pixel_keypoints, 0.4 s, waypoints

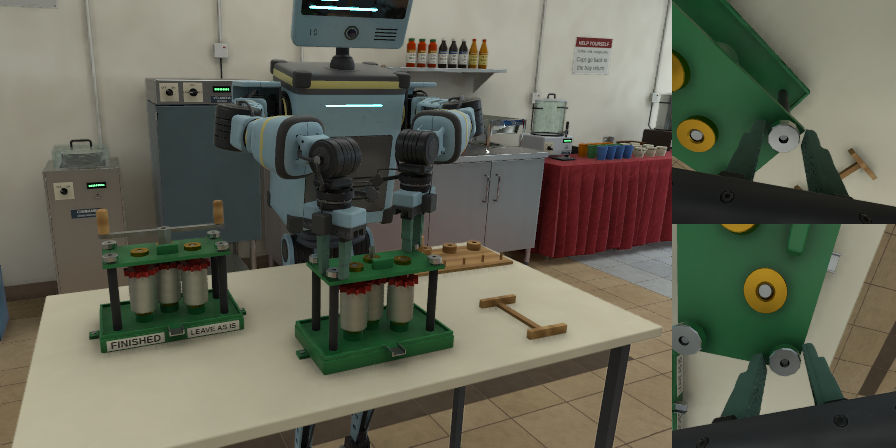R -4 84 995, -1 96 27, 77 18 -62, 37. L 164 42 1159, -1 96 27, 56 -22 80, 37. Base. Camera 540, 1 -96 -27

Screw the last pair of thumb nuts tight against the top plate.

R497473500481567478512565524 L576446501568523503579533497
